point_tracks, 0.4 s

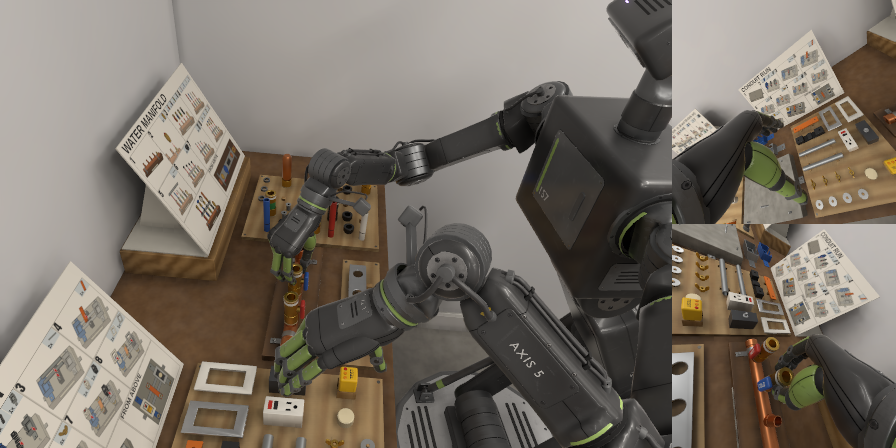R -82 99 988, -5 78 62, -67 43 -60, 20, tips 14 27 124, 24 62 126, 6 63 125, -10 43 56, -22 42 51. L -3 175 607, -8 77 64, 99 1 11, 96, tips 15 12 123, 21 -106 124, 4 -106 125, -13 -107 122, -28 -104 102. Base. Camera 1635, 8 -77 -64
0: (294.6, 225.8, 0.914)
1: (301.5, 267.5, 1.000)
2: (287.2, 277.1, 0.976)
3: (0.014, 0.027, 0.124)
4: (0.024, 0.062, 0.126)
5: (0.006, 0.063, 0.125)
6: (-0.010, 0.043, 0.056)
7: (-0.022, 0.042, 0.051)
10: (340.2, 300.1, 0.531)
11: (378.3, 363.5, 0.614)
12: (285.2, 365.9, 0.601)
13: (0.015, 0.012, 0.123)
14: (0.021, -0.106, 0.124)
15: (0.004, -0.106, 0.125)
16: (-0.013, -0.107, 0.122)
17: (-0.028, -0.104, 0.102)
base: (0.000, 0.000, 0.000)

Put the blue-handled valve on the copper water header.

0: (294.3, 228.4, 0.919)
1: (302.8, 268.6, 1.007)
2: (285.6, 280.3, 0.979)
3: (0.014, 0.023, 0.124)
4: (0.024, 0.066, 0.125)
5: (0.006, 0.068, 0.125)
7: (-0.021, 0.042, 0.051)
10: (339.3, 300.4, 0.531)
11: (377.5, 363.7, 0.614)
12: (284.4, 366.1, 0.601)
